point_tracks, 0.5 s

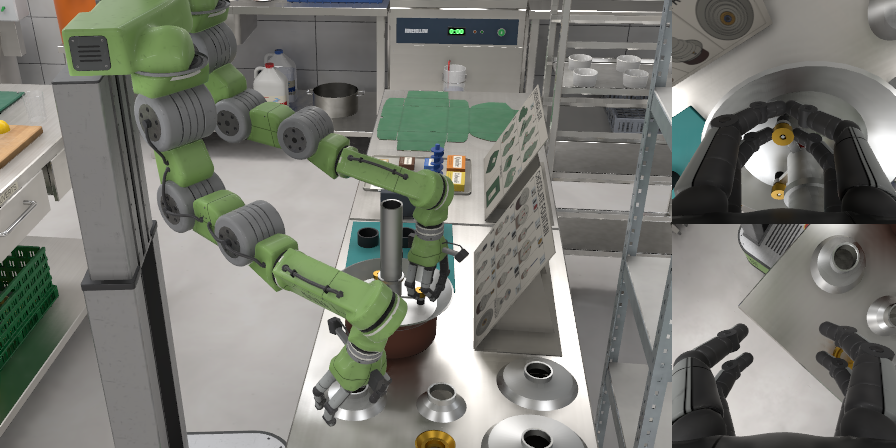R 20 307 1452, -17 69 70, 81 -31 50, 75, tips 18 -45 147, 18 45 147, -18 45 146, -18 -45 147. L 201 152 1834, 2 87 49, -60 40 -69, 0, tips 19 7 143, 18 -5 142, -18 -18 147, -18 16 147. Base. Camera 1149, -3 -87 -48
0: (359.5, 359.5, 1.368)
1: (324.4, 410.8, 1.429)
2: (367.9, 388.1, 1.476)
3: (0.018, -0.045, 0.147)
4: (0.018, 0.045, 0.147)
5: (-0.018, 0.045, 0.146)
6: (-0.018, -0.045, 0.147)
10: (428.1, 245.0, 1.775)
11: (424.1, 294.0, 1.827)
12: (428.8, 289.9, 1.841)
13: (0.019, 0.007, 0.143)
14: (0.018, -0.005, 0.142)
15: (-0.018, -0.018, 0.147)
16: (-0.018, 0.016, 0.147)
base: (0.000, 0.000, 0.000)

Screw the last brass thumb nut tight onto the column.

0: (359.8, 359.8, 1.368)
1: (324.5, 411.0, 1.429)
2: (368.1, 388.3, 1.476)
5: (-0.018, 0.045, 0.147)
10: (428.7, 243.9, 1.773)
11: (420.8, 296.5, 1.813)
12: (433.3, 285.4, 1.850)
13: (0.019, 0.024, 0.147)
14: (0.018, -0.025, 0.147)
15: (-0.018, -0.025, 0.146)
16: (-0.018, 0.025, 0.147)
